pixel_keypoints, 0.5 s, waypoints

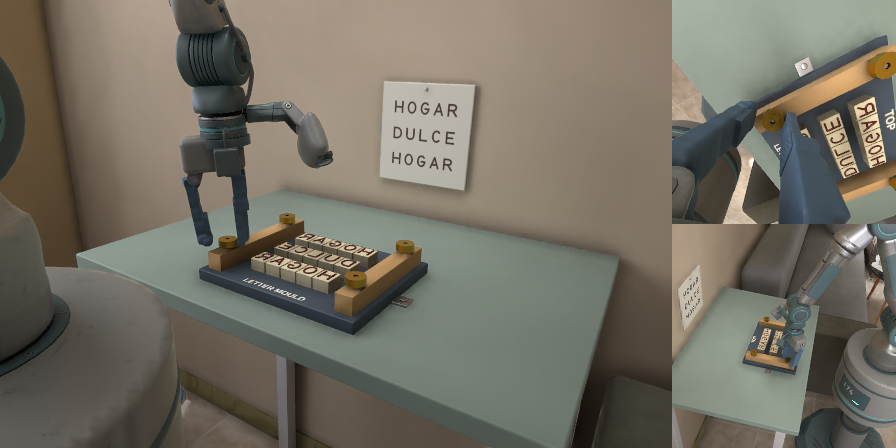R -146 16 715, 5 94 33, 97 -12 19, 35. Base. Camera 311, 2 -95 -32

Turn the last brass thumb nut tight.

R391297458368429454424425463 B500500500
